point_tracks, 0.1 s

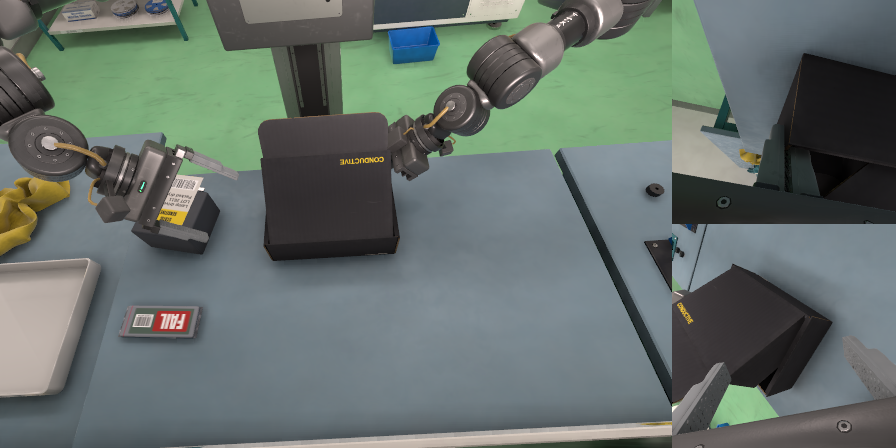R -196 -30 530, 75 29 60, -49 85 19, 106. L 71 -108 680, -67 38 64, 4 88 -48, 3. Base. Camera 614, -5 -48 -88
0: (130.6, 176.3, 0.458)
1: (230.2, 169.7, 0.518)
2: (197.8, 237.2, 0.542)
10: (417.1, 139.6, 0.603)
11: (369.7, 175.4, 0.675)
12: (368.7, 166.7, 0.685)
base: (0.000, 0.000, 0.000)

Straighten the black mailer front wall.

0: (134.4, 177.9, 0.458)
1: (233.5, 170.9, 0.518)
2: (201.0, 238.3, 0.543)
10: (416.8, 140.2, 0.604)
11: (369.4, 175.2, 0.676)
12: (368.5, 167.4, 0.686)
